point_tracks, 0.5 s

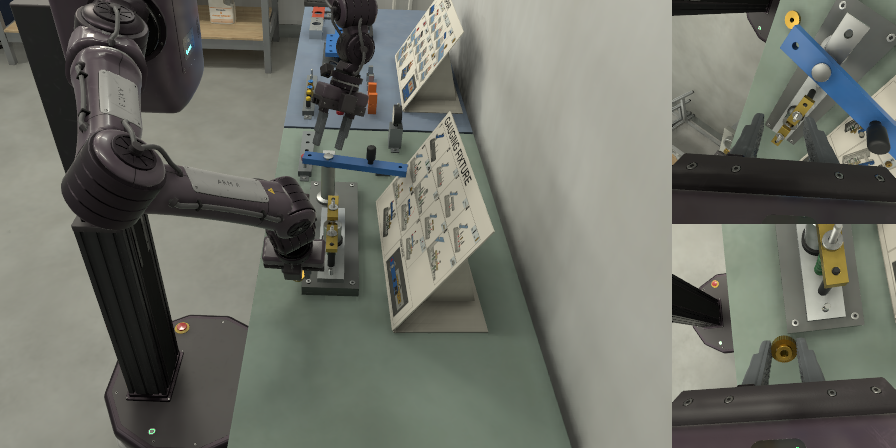R -76 94 1142, -1 41 91, 100 6 -2, 28. L -17 -181 1278, -28 92 28, 86 10 50, 46. Base. Camera 1754, 3 -77 -64
0: (292.9, 248.0, 1.033)
1: (284.4, 270.0, 1.143)
2: (308.7, 271.5, 1.142)
10: (342.7, 87.5, 1.244)
11: (340.2, 143.5, 1.295)
12: (314.5, 138.3, 1.262)
base: (0.000, 0.000, 0.000)

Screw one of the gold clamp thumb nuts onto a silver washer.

0: (301.8, 252.7, 0.993)
1: (301.6, 236.2, 1.110)
2: (312.0, 236.7, 1.110)
10: (337.9, 109.3, 1.211)
11: (328.4, 168.0, 1.213)
12: (312.6, 154.7, 1.160)
